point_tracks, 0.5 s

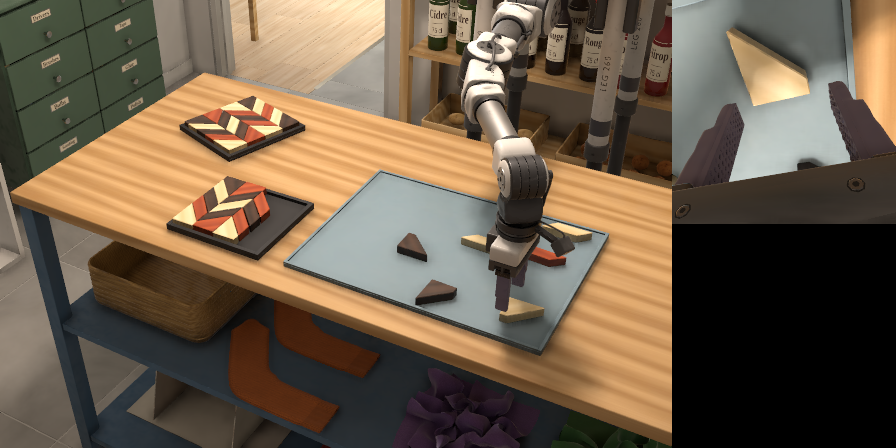R 292 112 1501, 2 82 57, -51 50 -71, 64. Base. Camera 1009, -2 -82 -56
0: (515.9, 231.3, 1.433)
1: (518.4, 276.5, 1.531)
2: (499.9, 304.1, 1.472)
base: (0.000, 0.000, 0.000)

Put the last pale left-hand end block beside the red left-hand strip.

0: (517.4, 243.5, 1.449)
1: (519.4, 287.4, 1.547)
2: (501.9, 315.3, 1.487)
